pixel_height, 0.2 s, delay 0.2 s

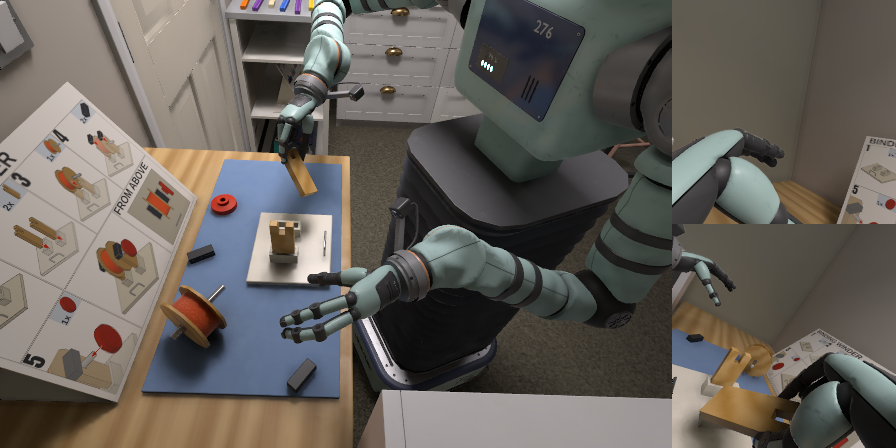R -63 415 531, -8 88 -47, -57 -42 -70, 21, tips 13 15 104, 12 61 105, 5 37 53. L -23 379 214, -94 34 7, 23 43 87, 81, tips 13 10 103, 18 -89 104, 3 -89 105. Base. Camera 548, 3 75 66, 100 -4 0

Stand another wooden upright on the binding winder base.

R289160146497449528485t501518496i502483496m500501499 L303298169500500500500 B500500500
